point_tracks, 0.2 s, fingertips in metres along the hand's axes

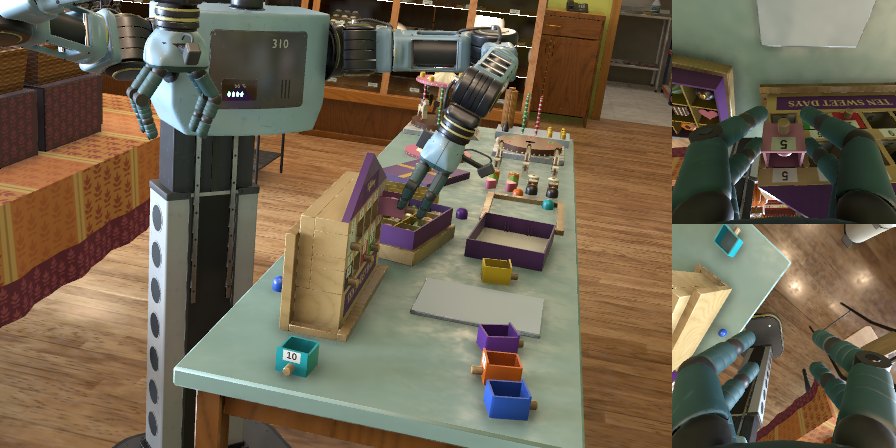R -227 -138 1189, -9 94 32, -90 6 -43, 54, tips 19 -35 131, 19 35 131, -19 35 131, -19 -35 131. L 139 -37 1493, -43 83 35, -26 26 -93, 30, tips 19 23 131, 19 -23 131, -19 -28 132, -19 27 132. Base. Camera 582, 9 -94 -32
0: (175.5, 37.7, 1.151)
1: (198.5, 124.3, 1.205)
2: (146.5, 124.8, 1.173)
3 thumb: (0.019, -0.035, 0.131)
4 index: (0.019, 0.035, 0.131)
5 middle: (-0.019, 0.035, 0.131)
6 ring: (-0.019, -0.035, 0.131)
10: (447.2, 143.0, 1.450)
11: (411.9, 205.4, 1.470)
12: (416.8, 198.6, 1.516)
13 thumb: (0.019, 0.023, 0.131)
14 index: (0.019, -0.023, 0.131)
15 middle: (-0.019, -0.028, 0.132)
16 ring: (-0.019, 0.027, 0.132)
base: (0.000, 0.000, 0.000)

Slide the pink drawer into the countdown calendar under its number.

0: (175.3, 37.7, 1.150)
1: (198.3, 124.3, 1.205)
2: (146.4, 124.8, 1.173)
10: (435.3, 141.4, 1.454)
11: (400.2, 203.5, 1.474)
12: (405.4, 196.8, 1.520)
15 middle: (-0.019, 0.014, 0.112)
16 ring: (-0.019, -0.014, 0.113)
